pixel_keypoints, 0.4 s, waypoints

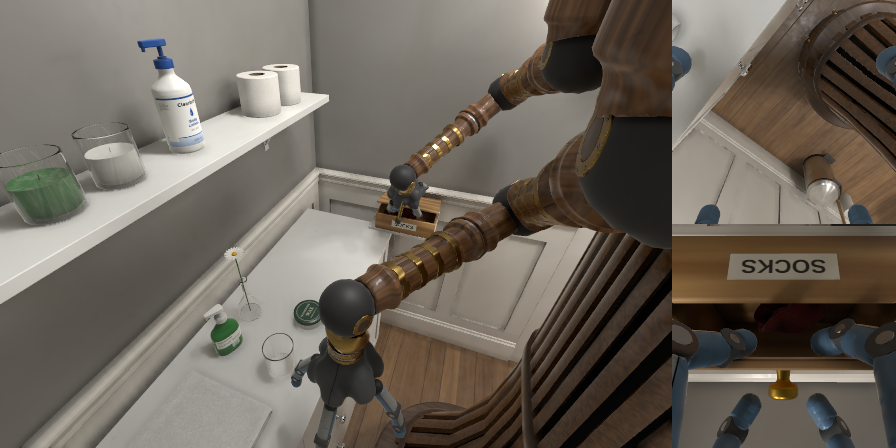R 285 -89 1252, 27 20 94, -47 -82 31, 70, tips 0 -45 179, 45 0 179, 0 44 179, -45 0 179. L 18 352 621, 1 82 57, 42 -52 74, 195, tips 0 110 179, 110 0 179, 0 -110 179, -110 0 179. Base. Camera 789, -1 -82 -58

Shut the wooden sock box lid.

R567462502575486504563462501t500501499i500500500m500501501r500500500 L509715500 B500500500
